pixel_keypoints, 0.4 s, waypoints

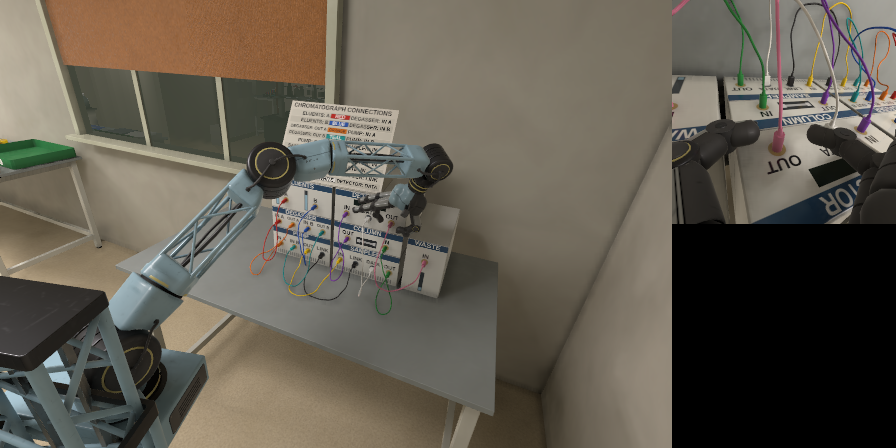R 179 7 1131, -37 66 66, -86 -51 3, 49, tips 0 -38 158, 30 125 157, 0 35 160, -30 125 157. Base. Camera 774, 4 -89 -45

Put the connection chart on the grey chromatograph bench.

R563460452555506453540492460t500501500i500500500m500501500r500500500 B500500500
